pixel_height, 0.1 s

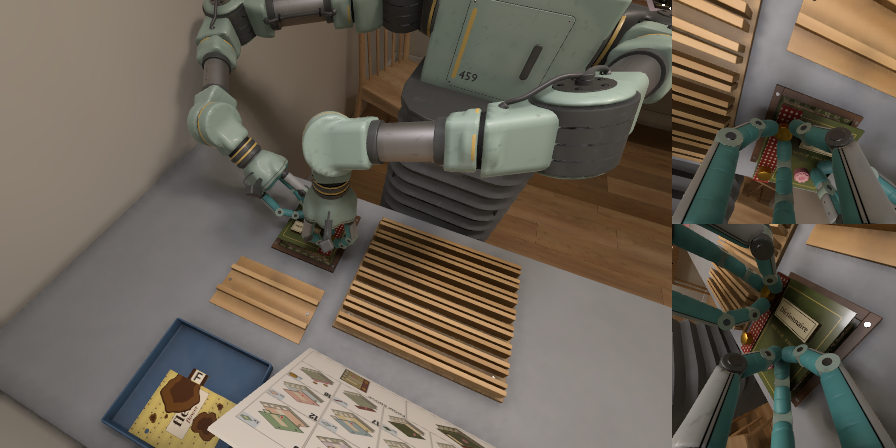R -53 540 426, 68 67 -31, -61 75 27, 0, tips 0 -10 146, 7 1 145, -7 1 145. L -1 532 350, 0 100 0, -89 0 -45, 15, tips 0 15 147, 13 -9 146, -14 -8 146. Base. Camera 588, 2 81 59, 100 -2 0

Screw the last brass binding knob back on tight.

R304209045500500500500t500504499i497501499m502502499 L329237055499570500486t500488495i488510493m512506493 B500500500
